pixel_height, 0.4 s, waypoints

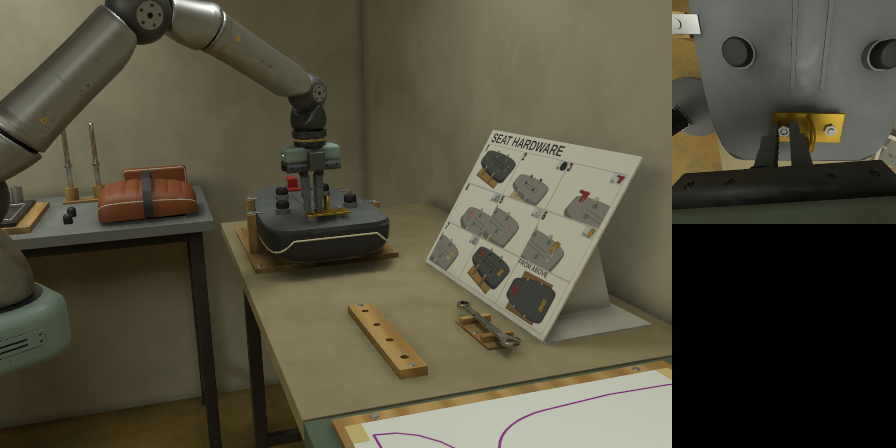R -58 287 1290, 0 100 0, 93 0 36, 12. Base. Camera 418, -1 25 97, 100 4 0

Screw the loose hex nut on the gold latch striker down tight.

R312204131500599500488 B500500500
